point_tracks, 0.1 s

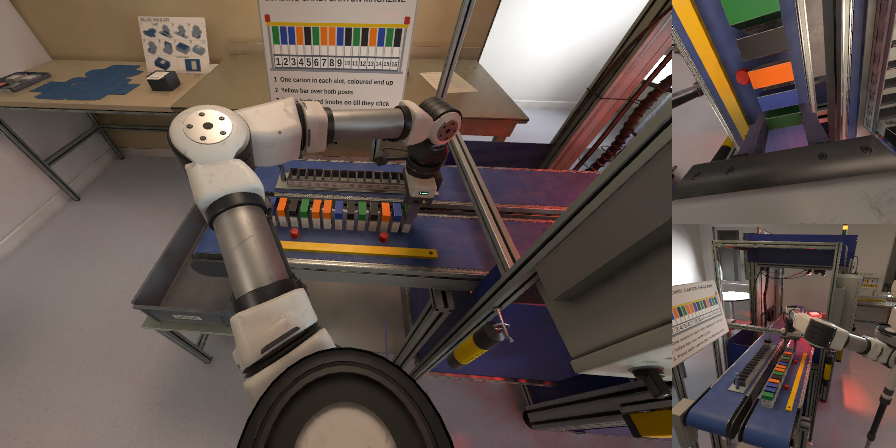R 174 -30 614, -1 67 74, 7 -74 67, 43. Base. Camera 1394, 0 -66 -75
0: (420.0, 169.2, 0.525)
1: (408.8, 220.1, 0.593)
2: (405.7, 201.7, 0.635)
base: (0.000, 0.000, 0.000)

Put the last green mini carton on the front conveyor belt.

0: (419.7, 169.8, 0.526)
1: (409.1, 223.5, 0.588)
2: (405.0, 199.5, 0.642)
